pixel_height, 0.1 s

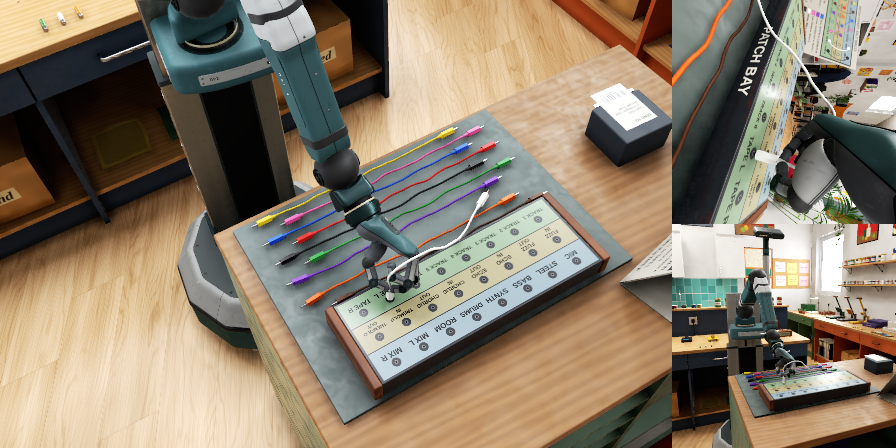R 15 1049 594, -15 67 -73, 98 0 -20, 0, tips 18 36 105, 19 51 107, 6 45 68. Base. Camera 1147, -6 81 58, 100 7 0

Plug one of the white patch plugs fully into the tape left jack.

R390294093500500500500t503521486i505480484m500500499 B500500500
